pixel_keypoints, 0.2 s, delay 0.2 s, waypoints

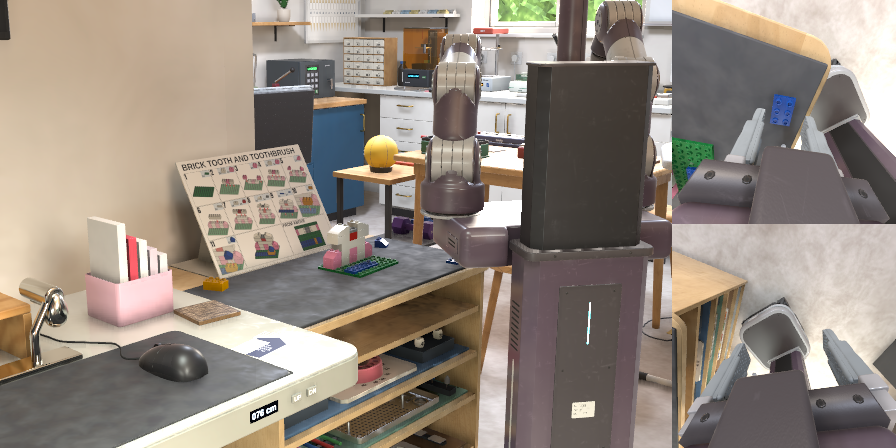R 615 -27 2158, 0 98 22, 99 3 -16, 94. L 303 44 2193, 0 97 23, 82 13 -56, 48. Base. Camera 1319, 0 -97 -23

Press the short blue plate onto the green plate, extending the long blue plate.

R752409500 L621467502631541502607535502 B500500500
